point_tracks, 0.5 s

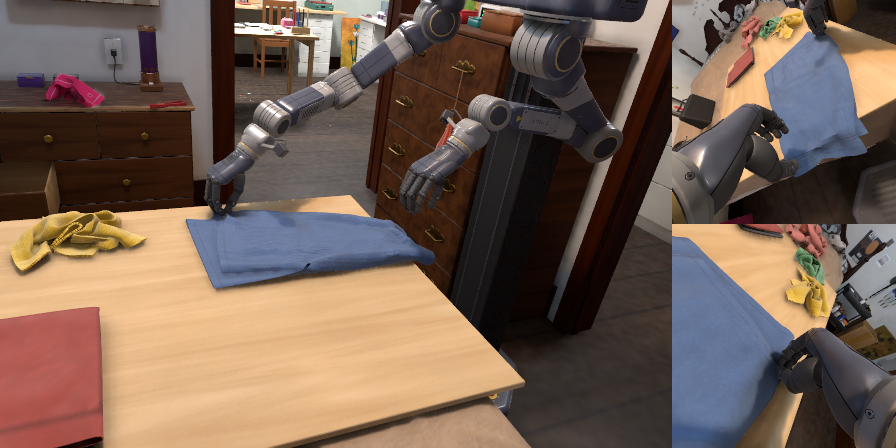R -258 -35 1188, -12 89 44, -83 15 -54, 0, tips 17 46 121, 20 60 125, 4 58 126, -12 53 122, -27 55 109. L 183 -44 1099, -12 89 44, 91 -8 40, 45, tips 15 -17 124, 21 -77 125, 4 -77 125, -13 -77 121, -28 -79 109. Base. Camera 568, 9 -88 -46
0: (226.7, 160.0, 1.135)
1: (229.2, 207.6, 1.193)
2: (221.2, 208.8, 1.182)
3: (0.017, 0.046, 0.121)
4: (0.020, 0.060, 0.125)
5: (0.004, 0.058, 0.126)
6: (-0.012, 0.053, 0.122)
7: (-0.027, 0.055, 0.109)
10: (429.9, 150.4, 1.046)
11: (431.3, 201.9, 1.112)
12: (406.1, 203.9, 1.086)
13: (0.015, -0.017, 0.124)
14: (0.021, -0.077, 0.125)
15: (0.004, -0.077, 0.125)
16: (-0.013, -0.077, 0.121)
17: (-0.028, -0.079, 0.109)
base: (0.000, 0.000, 0.000)

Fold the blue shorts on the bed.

0: (224.3, 154.9, 1.122)
1: (224.7, 203.8, 1.177)
2: (216.7, 204.7, 1.165)
3: (0.019, 0.071, 0.107)
4: (0.020, 0.039, 0.116)
5: (0.005, 0.048, 0.121)
6: (-0.012, 0.052, 0.122)
7: (-0.027, 0.054, 0.109)
10: (430.1, 150.4, 1.046)
11: (431.5, 201.9, 1.112)
12: (406.2, 203.9, 1.086)
17: (-0.028, -0.080, 0.109)
